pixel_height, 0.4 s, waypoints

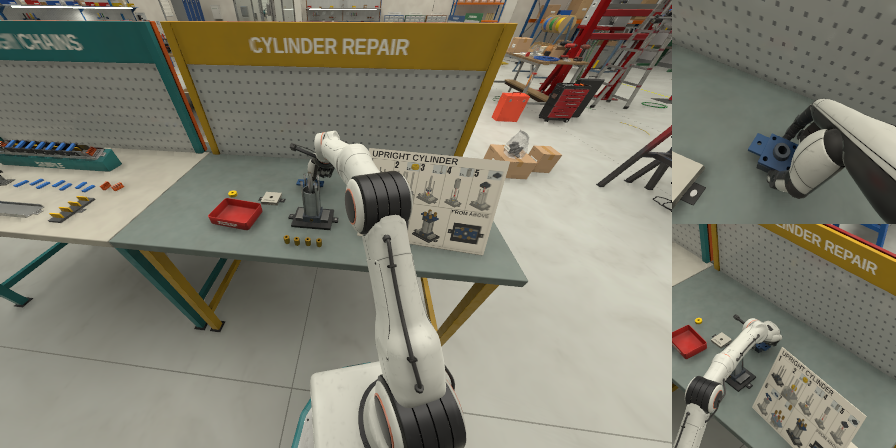R -110 557 852, -31 95 4, 11 0 99, 37, tips 22 26 176, 22 107 178, 9 64 89, -14 61 79, -31 59 72. Base. Camera 589, 0 69 73, 100 0 0

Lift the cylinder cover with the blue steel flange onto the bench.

R310182031500500500503t500498500i500501500m500500500r499500499l501500500 B500500500
